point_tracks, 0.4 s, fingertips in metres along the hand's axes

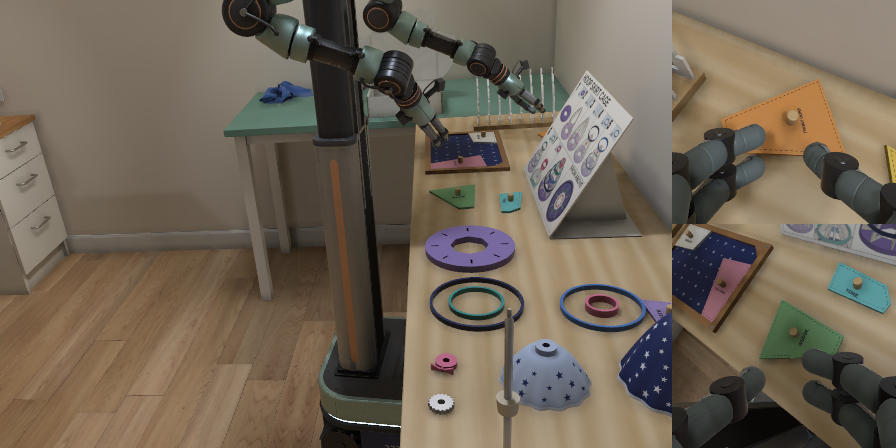R 225 -207 1522, 46 43 78, 51 59 -63, 23, tips 0 -21 146, 12 19 147, -12 19 147. L 600 -348 1962, 78 53 34, 20 30 -93, 24, tips 0 21 146, 12 -20 147, -12 -20 147. Base. Camera 1469, -10 -90 -43
0: (413.3, 104.4, 1.429)
1: (426.6, 129.2, 1.536)
2: (437.9, 138.6, 1.509)
3 thumb: (0.000, -0.021, 0.146)
4 index: (0.012, 0.019, 0.147)
5 middle: (-0.012, 0.019, 0.147)
10: (508.1, 82.6, 1.921)
11: (539.5, 107.6, 1.941)
12: (532.4, 105.6, 1.983)
13 thumb: (0.000, 0.021, 0.146)
14 index: (0.012, -0.020, 0.147)
15 middle: (-0.012, -0.020, 0.147)
base: (0.000, 0.000, 0.000)

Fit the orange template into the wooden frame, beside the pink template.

0: (417.3, 103.7, 1.431)
1: (430.3, 128.7, 1.537)
2: (441.6, 138.1, 1.510)
4 index: (0.012, 0.020, 0.147)
5 middle: (-0.012, 0.020, 0.147)
10: (510.8, 83.4, 1.925)
11: (542.0, 108.6, 1.945)
12: (534.7, 106.5, 1.986)
